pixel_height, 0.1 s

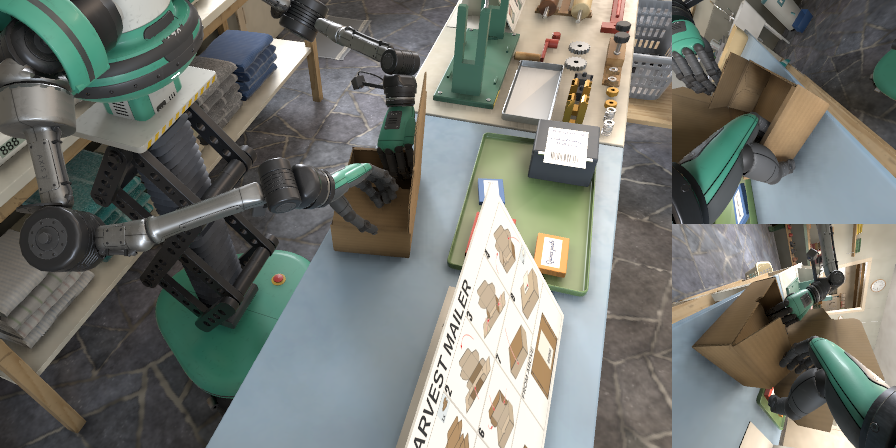R 10 668 650, 61 78 -12, 29 -8 95, 48, tips 15 15 124, 21 75 125, 4 80 125, -13 80 122, -27 82 109. L 72 763 868, 26 96 -9, 44 -3 90, 12, tips 15 -33 125, 21 -60 126, 4 -60 125, -12 -61 121, -27 -64 109. Base. Camera 784, -6 73 69, 100 9 0

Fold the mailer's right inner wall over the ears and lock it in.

R378212102498498498503t500500500i500506501m500500500r500500500l500501500 L400171015501500500503t500500500i500494501m500500500r500501500l500500500 B500500500
